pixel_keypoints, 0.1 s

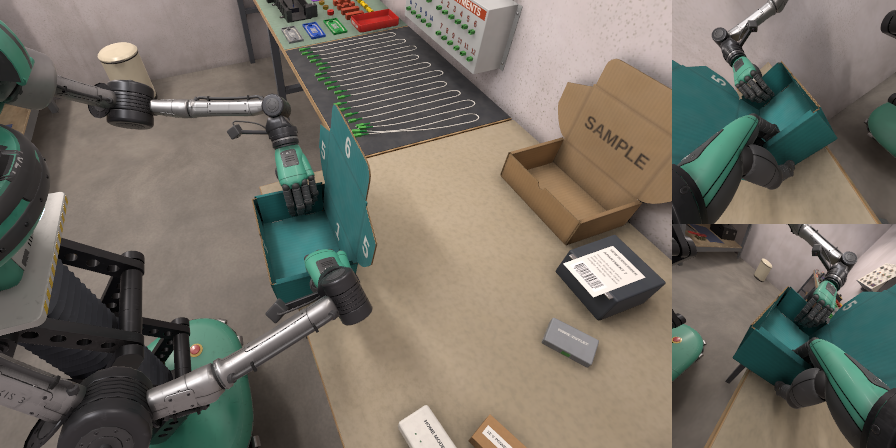R -32 125 769, -1 53 85, -31 -81 51, 4, tips 15 39 123, 21 58 124, 4 58 124, -13 61 121, -28 60 109. L -100 -42 912, 8 74 67, -29 -62 73, 16, tips 15 -34 123, 21 -65 125, 4 -65 125, -12 -67 121, -28 -64 109. Base. Camera 693, -4 -65 -76

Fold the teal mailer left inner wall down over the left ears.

R482555494485600499481588495t504532483i499481491m500489494r500496500l501498499 L447406503455468495457476507t501486496i500510497m500505498r500502500l500503500
